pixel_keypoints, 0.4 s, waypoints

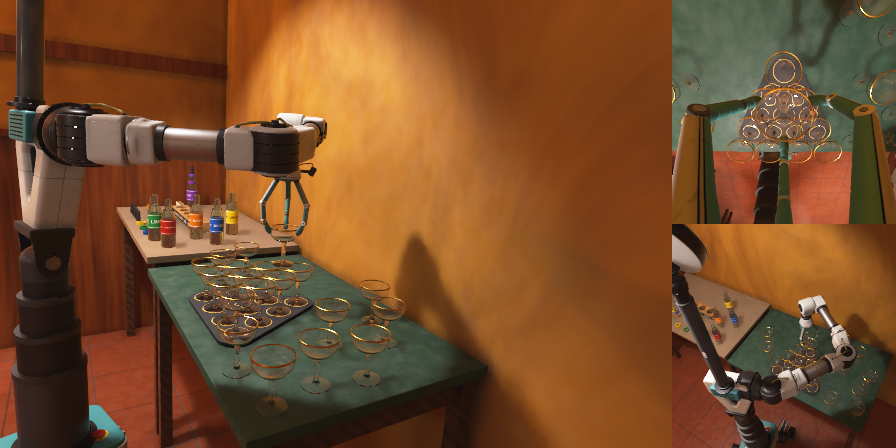R -151 15 1298, -8 98 20, 2 20 -98, 79, tips 0 -45 199, 40 23 199, -39 23 199. Base. Camera 534, 7 -98 -20

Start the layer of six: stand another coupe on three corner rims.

R450453504449509498446519509t500510499i486490498m513492498 B500500500
